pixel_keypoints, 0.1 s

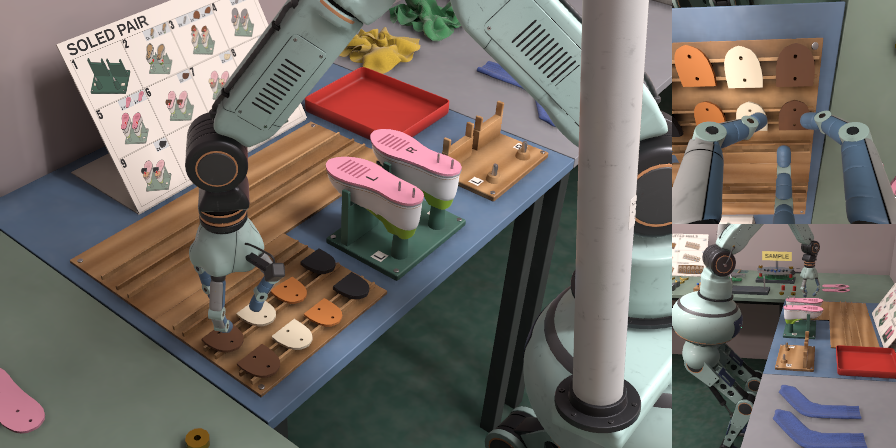R -141 114 1150, 0 79 61, -95 19 -24, 44, tips 0 -30 146, 26 15 146, -26 15 146. Base. Camera 849, 1 -79 -61

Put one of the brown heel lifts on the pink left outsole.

R381537496412630498362647495i500500500m499500500 B500500500
